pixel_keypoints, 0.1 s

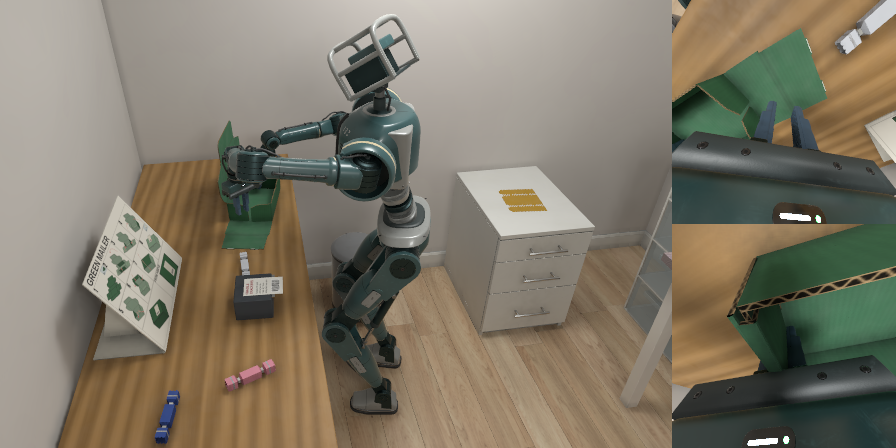R -313 -160 2187, -29 79 55, -4 56 -83, 9. L -324 -51 1853, 1 82 57, -69 41 -59, 22. Base. Camera 1119, -1 -83 -56

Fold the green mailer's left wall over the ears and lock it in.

R429405503423440500422444505 L400439490401487491407480489 B500500500
